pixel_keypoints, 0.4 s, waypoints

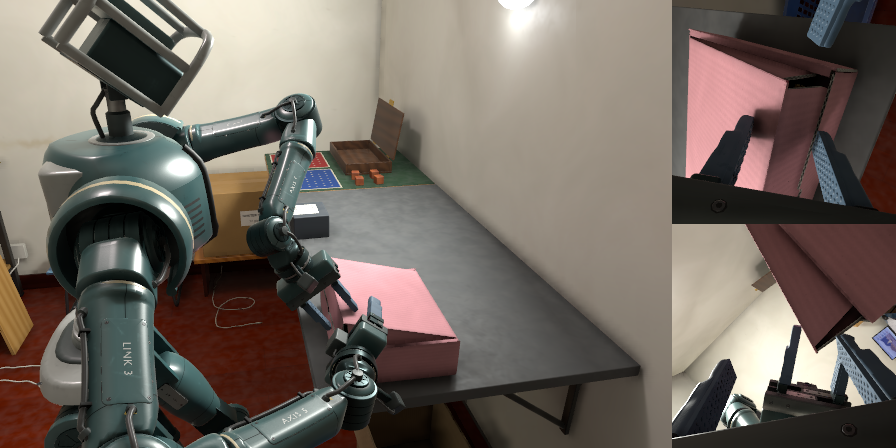R 40 174 875, 10 -29 95, -51 81 29, 88. L 5 171 965, 59 71 38, -80 58 14, 52. Base. Camera 666, 0 -92 -40

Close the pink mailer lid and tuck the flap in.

R518706500 L462580506480661506514630508 B500500500
